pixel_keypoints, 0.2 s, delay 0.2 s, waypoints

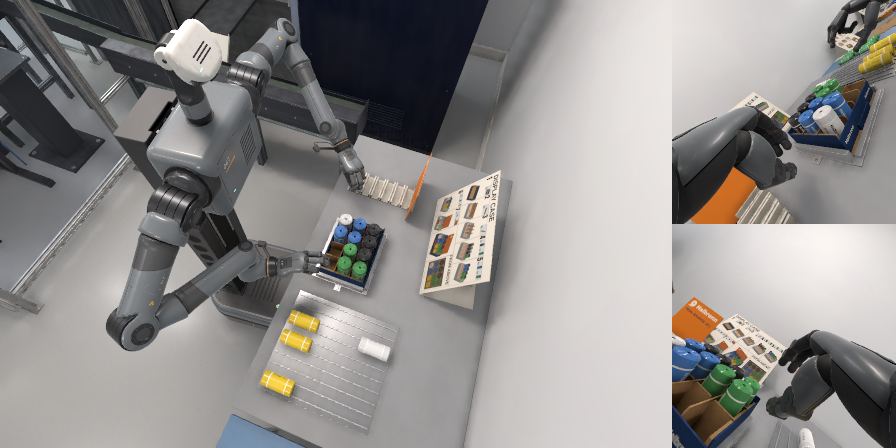R -55 132 1185, 74 27 61, 67 -37 -64, 51, tips 17 13 124, 27 81 125, 6 80 125, -13 40 67. L 66 -145 1387, 20 76 62, -47 -49 74, 20, tips 17 -29 123, 25 -65 124, 6 -65 124, -13 -40 66. Base. Camera 1275, 2 -48 -88

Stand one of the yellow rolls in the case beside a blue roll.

R443574488466602475478584497t500500500i500500500m500500500r500500500 L511400500514438500519444500t500500500i500500500m500500500r500500500 B500500500
